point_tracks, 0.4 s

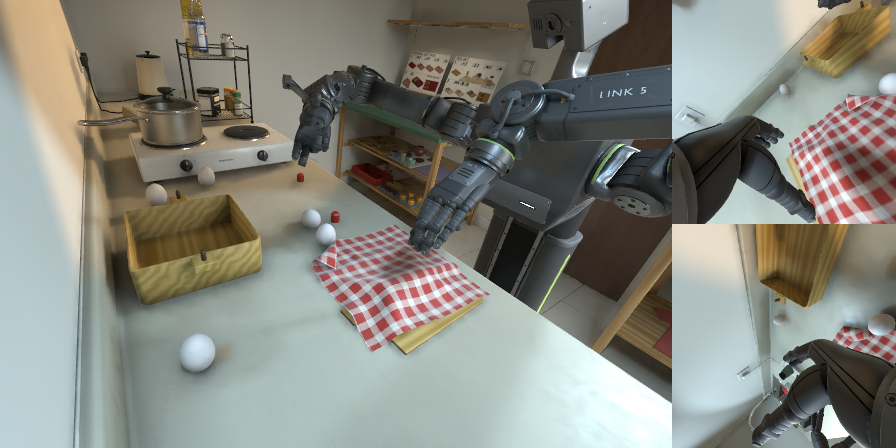R -46 -158 531, 14 17 -98, -30 94 12, 81, tips 13 -11 103, 20 89 104, 5 90 105, -8 34 56, -18 32 50. L 159 14 499, -7 85 52, 83 -24 50, 81, tips 13 10 103, 18 -89 104, 3 -90 105, -11 -90 102, -24 -88 86. Base. Camera 403, 7 -85 -52
0: (303.9, 135.0, 0.648)
1: (316.2, 98.0, 0.524)
2: (298.4, 157.5, 0.537)
3: (0.013, -0.011, 0.103)
4: (0.020, 0.089, 0.104)
5: (0.005, 0.090, 0.105)
6: (-0.008, 0.034, 0.056)
7: (-0.018, 0.032, 0.050)
10: (456.9, 158.3, 0.437)
11: (457.3, 224.3, 0.524)
12: (413.6, 240.4, 0.474)
13: (0.013, 0.010, 0.103)
14: (0.018, -0.089, 0.104)
15: (0.003, -0.090, 0.105)
16: (-0.011, -0.090, 0.102)
17: (-0.024, -0.088, 0.086)
base: (0.000, 0.000, 0.000)

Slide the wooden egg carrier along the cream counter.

0: (277.6, 108.1, 0.588)
1: (209.4, 72.7, 0.564)
2: (207.7, 100.4, 0.499)
3: (0.013, -0.010, 0.103)
4: (0.019, 0.089, 0.104)
6: (-0.008, 0.034, 0.055)
7: (-0.018, 0.033, 0.051)
10: (456.8, 158.4, 0.437)
11: (457.1, 224.4, 0.524)
12: (413.5, 240.4, 0.474)
